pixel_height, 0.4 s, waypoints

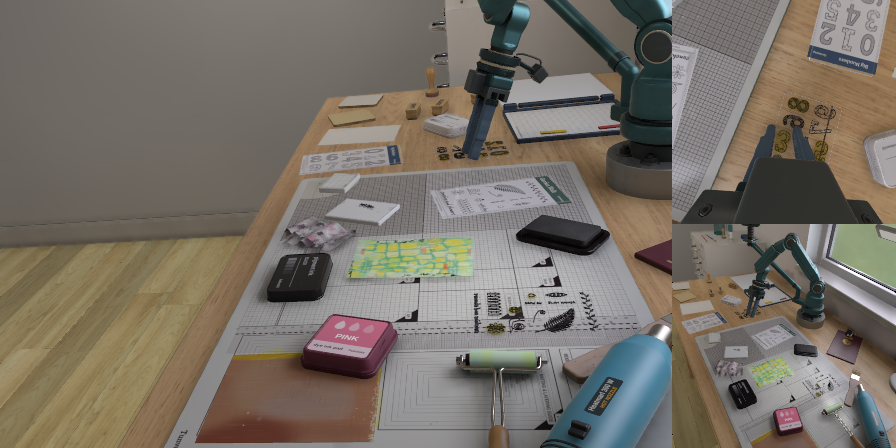R 192 397 1161, -34 94 -5, -15 0 99, 25. Camera 412, -5 40 91, 99 12 0

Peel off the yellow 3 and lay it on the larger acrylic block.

R470150013500500500492
